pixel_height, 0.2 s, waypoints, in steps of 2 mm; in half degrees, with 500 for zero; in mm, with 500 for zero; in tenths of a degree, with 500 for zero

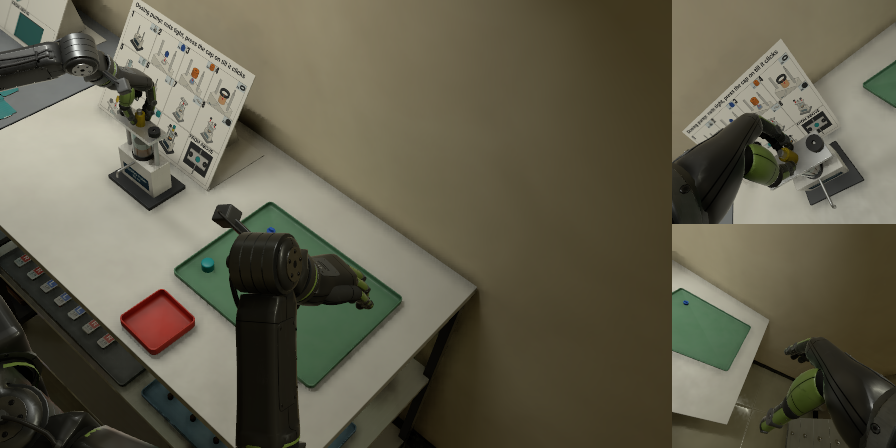R 60 789 558, 0 100 0, 76 0 65, 96, tips 15 -12 123, 21 106 124, 4 106 125, -13 107 122, -28 104 102. L -314 1012 1198, 1 100 0, -65 0 -76, 13, tips 15 -32 124, 24 -60 126, 6 -60 126, -10 -40 64, -21 -39 58. Base. Camera 2017, 8 74 67, 99 -11 0

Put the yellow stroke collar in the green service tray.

R314310614500500500500 L138113505500500500487t501491498i499507498m500505498r500500495l501499497 B500500500
